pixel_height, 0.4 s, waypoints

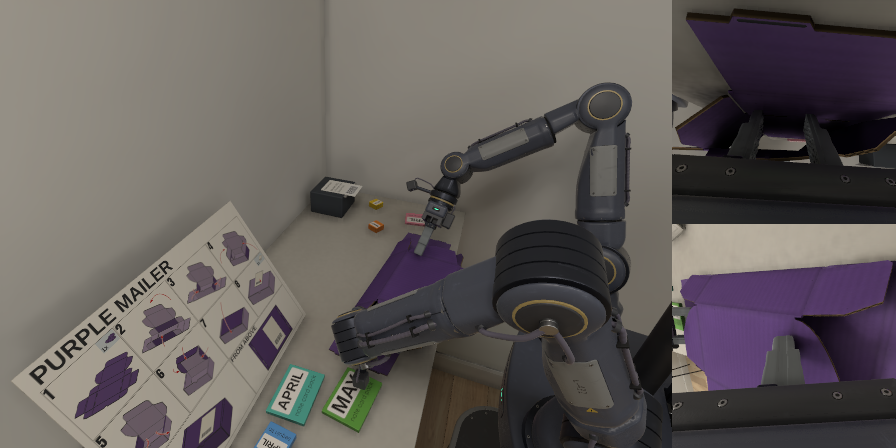R 212 569 758, -40 80 -44, 31 57 76, 0. L 119 610 552, 38 62 68, -87 0 49, 42. Base. Camera 628, 0 54 84, 100 0 0

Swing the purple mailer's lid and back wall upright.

R408227101486499488500 L390326009498500501499 B500500500
